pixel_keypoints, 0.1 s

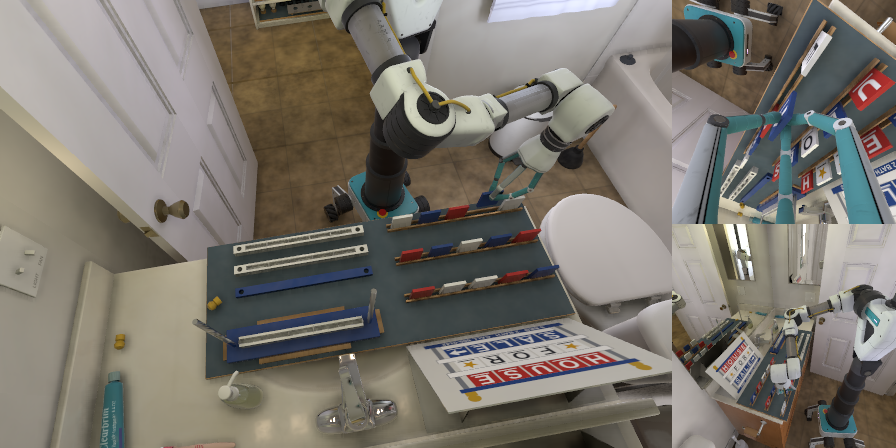R 419 -76 950, -25 50 83, 16 86 -48, 2, tips 0 -10 198, 4 5 197, -4 5 197. Base. Camera 945, -5 -47 -88

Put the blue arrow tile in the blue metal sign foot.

R673419463640452472645473461t500522491i477484487m523484488 B500500500
